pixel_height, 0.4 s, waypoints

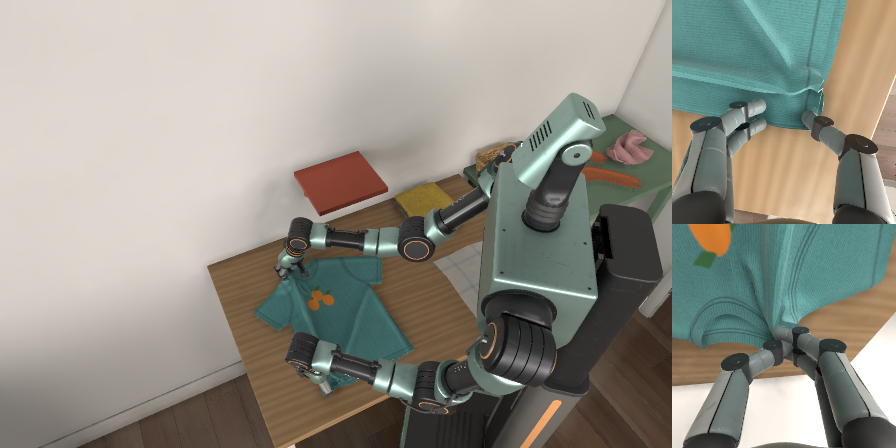R -194 1234 933, -28 95 15, -80 -14 -58, 0, tips 0 4 140, 12 -3 142, -12 -2 143. L -80 1277 601, 13 98 16, 50 8 -86, 40, tips 0 29 146, 12 -28 147, -12 -28 147. Base. Camera 1297, -2 74 68, 100 3 0

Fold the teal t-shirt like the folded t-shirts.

R286272064t500520486i500486491m500482490 L321378015t500500500i500500500m500500500
